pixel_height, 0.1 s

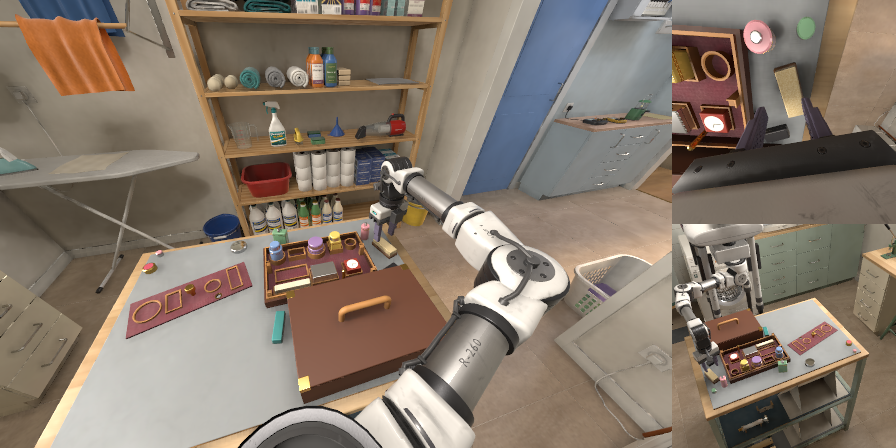R 157 481 549, -1 100 0, 85 1 52, 48. Base. Camera 569, 0 62 78, 100 0 0

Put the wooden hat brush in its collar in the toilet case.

R385235071500495500500 B500500500
